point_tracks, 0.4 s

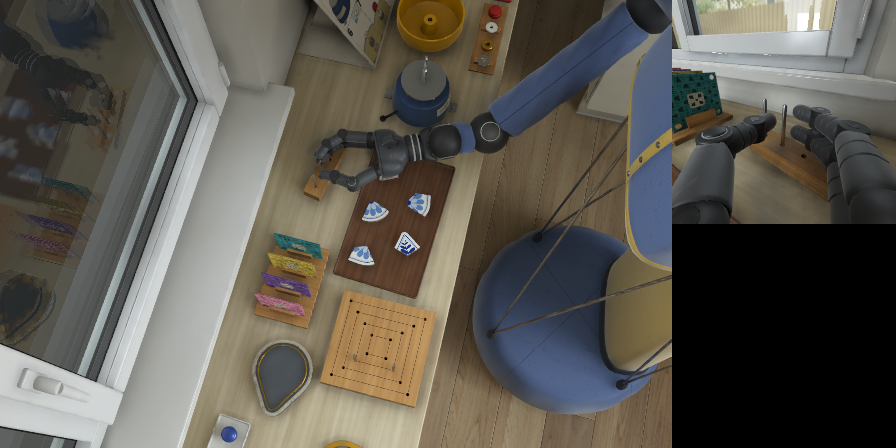R -20 -130 1697, -98 19 5, -16 -93 34, 20, tips 0 -22 177, 15 21 178, -15 20 178. Camera 1625, -5 -33 -94
0: (379.7, 153.2, 1.692)
1: (327.3, 171.8, 1.691)
2: (324.5, 155.5, 1.704)
3: (0.000, -0.022, 0.177)
4: (0.015, 0.021, 0.178)
5: (-0.015, 0.020, 0.178)

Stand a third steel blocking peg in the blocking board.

0: (378.3, 153.1, 1.691)
1: (325.9, 171.8, 1.690)
2: (323.1, 155.4, 1.704)
